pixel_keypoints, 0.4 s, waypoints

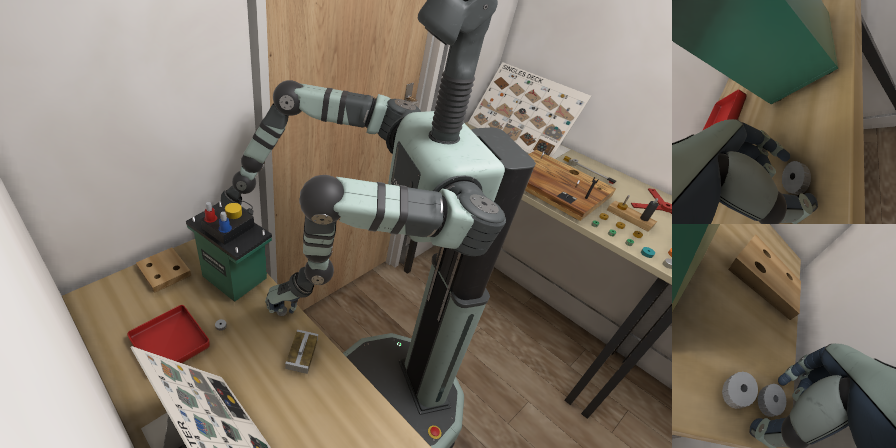R -372 31 1413, -5 76 64, -96 15 -25, 27, tips 12 12 105, 12 67 105, 5 37 62, -8 34 56. L -147 229 1201, -6 76 65, 100 8 0, 26, tips 13 -13 104, 13 -66 105, 5 -36 62, -9 -34 56. Base. Camera 974, 6 -76 -65

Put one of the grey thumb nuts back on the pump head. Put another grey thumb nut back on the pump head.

R378468500388512499376515501t500507500i500493500m500500500r500501500 L444580500451626500438624500t500493500i500507500m500500499r500499500 B500500500
